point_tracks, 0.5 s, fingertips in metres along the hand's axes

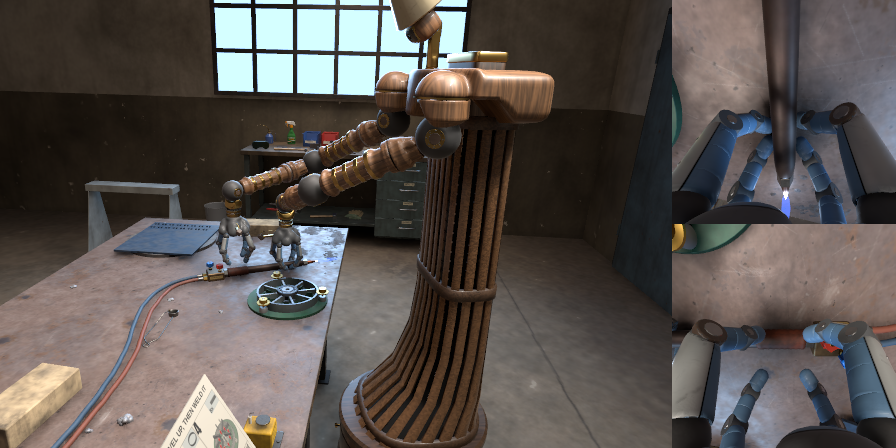R -415 137 1930, -2 95 31, -92 -14 37, 75, tips 0 -47 179, 47 0 179, 0 47 179, -47 1 179. L -213 178 2029, -1 95 32, -91 -14 39, 35, tips 0 30 177, 24 -6 176, 5 -25 176, -27 5 175. Base. Camera 1571, 3 -95 -31
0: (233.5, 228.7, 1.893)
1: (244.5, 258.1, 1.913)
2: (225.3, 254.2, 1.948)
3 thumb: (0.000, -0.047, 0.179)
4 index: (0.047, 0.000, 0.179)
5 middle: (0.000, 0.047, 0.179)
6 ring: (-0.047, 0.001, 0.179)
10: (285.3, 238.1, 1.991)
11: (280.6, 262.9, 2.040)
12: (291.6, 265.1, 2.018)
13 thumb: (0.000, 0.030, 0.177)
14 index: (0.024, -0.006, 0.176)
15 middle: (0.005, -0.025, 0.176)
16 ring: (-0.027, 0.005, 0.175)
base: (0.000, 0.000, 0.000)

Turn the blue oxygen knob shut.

0: (233.0, 225.2, 1.889)
1: (244.3, 254.6, 1.908)
2: (225.1, 251.0, 1.943)
3 thumb: (0.000, -0.048, 0.179)
5 middle: (-0.001, 0.047, 0.179)
10: (285.0, 237.6, 1.990)
11: (281.8, 262.7, 2.036)
12: (289.8, 264.3, 2.021)
13 thumb: (0.003, 0.006, 0.163)
14 index: (-0.005, 0.018, 0.155)
15 middle: (-0.018, 0.005, 0.156)
16 ring: (-0.004, -0.018, 0.160)
